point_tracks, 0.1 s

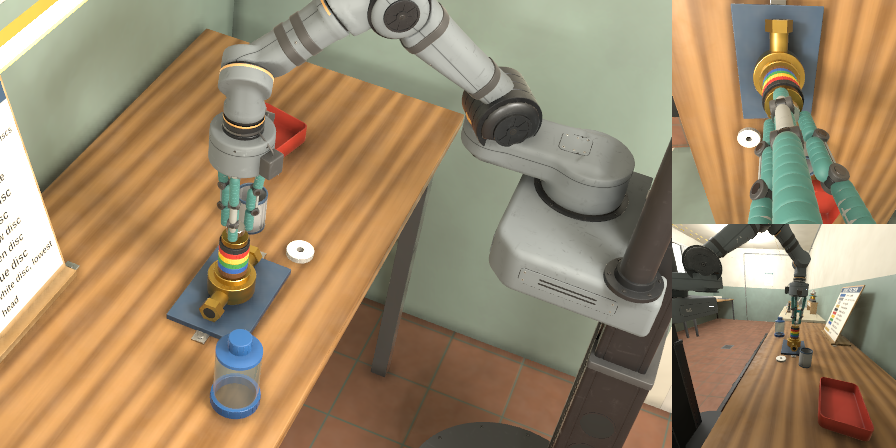R -162 1 1815, -12 74 67, -93 17 -34, 27. Camera 1394, 12 -74 -67
0: (239.1, 166.4, 1.735)
1: (248.7, 221.0, 1.823)
2: (220.8, 225.8, 1.807)

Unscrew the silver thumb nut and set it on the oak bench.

0: (239.4, 165.0, 1.733)
1: (244.1, 216.1, 1.826)
2: (225.8, 228.1, 1.800)
